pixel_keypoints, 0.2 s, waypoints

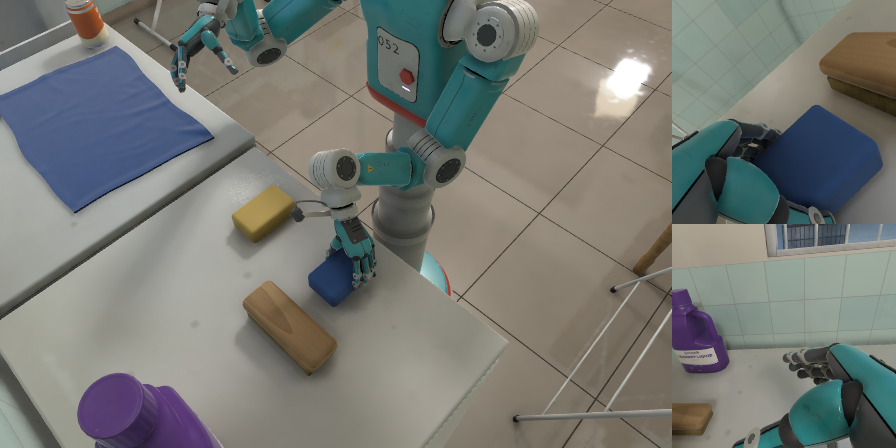R -186 -214 737, 36 93 -3, -90 34 -27, 63, tips 10 -8 81, 14 69 82, 3 70 83, -8 70 80, -19 69 68. L 13 75 802, -20 75 63, -65 -59 48, 56, tips 10 5 81, 14 -61 83, 2 -61 83, -8 -60 80, -18 -66 69. Camera 729, -2 -59 -81

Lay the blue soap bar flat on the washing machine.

R343165500399268500343290500 L525485505495553500520589509t500466498i500523498m500509499r501508500l500502501
